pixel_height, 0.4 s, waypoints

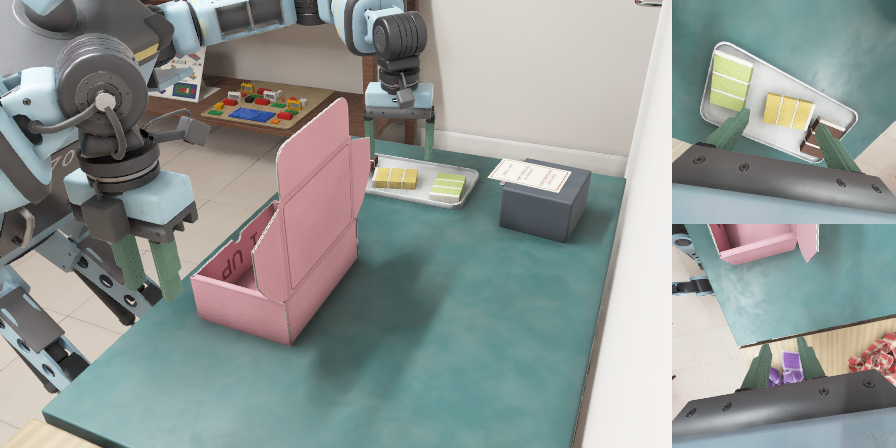R -205 385 514, 0 100 1, 90 0 -43, 36. L 88 513 1043, 0 100 1, -98 0 20, 92. Base. Camera 583, -3 54 84, 100 5 0

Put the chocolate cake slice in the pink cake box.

R152280198 L387147071499460500497 B500500500
